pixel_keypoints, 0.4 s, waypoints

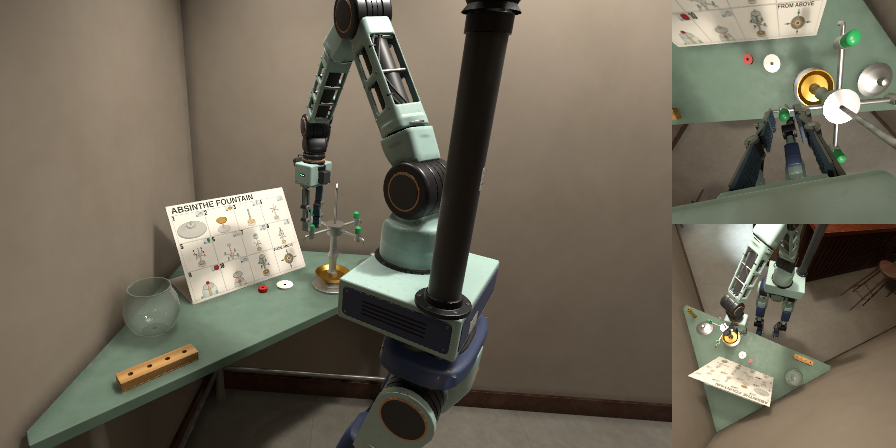R -72 -5 1187, -5 93 35, 60 -25 76, 35. Base. Camera 658, 5 -94 -35

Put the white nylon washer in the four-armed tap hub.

R476431495469494495481487495 B500500500
